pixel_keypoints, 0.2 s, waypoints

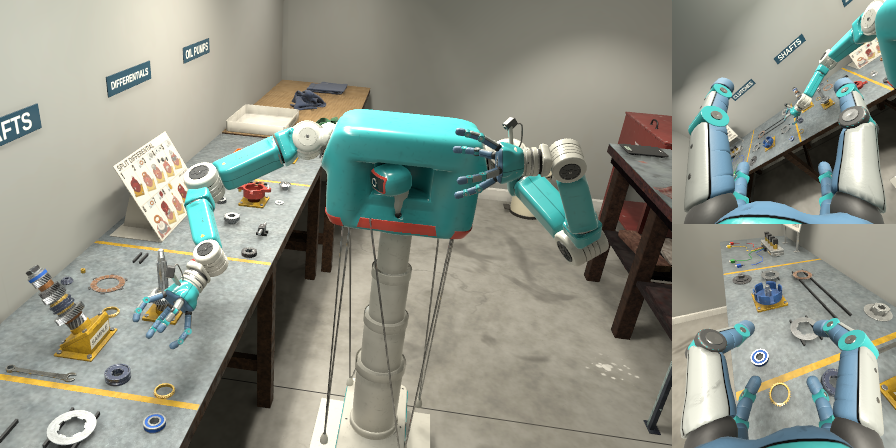R -398 236 1270, -45 72 -52, -50 28 82, 84, tips 0 -49 123, 49 0 123, 0 49 123, -49 0 123. L 261 -125 1206, -99 2 15, 11 -53 84, 126, tips 0 73 123, 73 0 123, 0 -73 123, -73 0 123. Base. Camera 957, 6 -90 -43

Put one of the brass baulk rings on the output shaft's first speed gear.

R353610506327668504315677508t500500500i501500500m500500500r500500500 L681407500 B500500500
